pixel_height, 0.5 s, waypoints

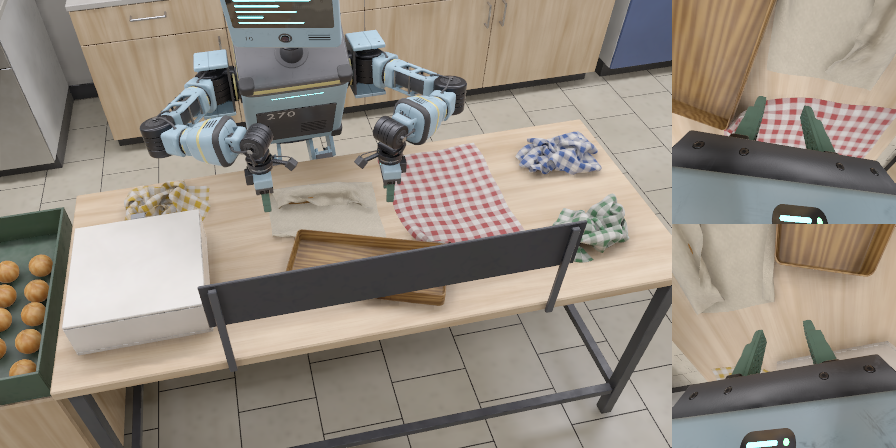R -234 1206 1281, 1 100 0, 18 0 -98, 50. L 108 1222 1325, 0 100 0, -9 0 100, 47. Base. Camera 1386, -2 71 70, 100 3 0

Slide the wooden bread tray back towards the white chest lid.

R265200179 L371223100500530500495 B500500500
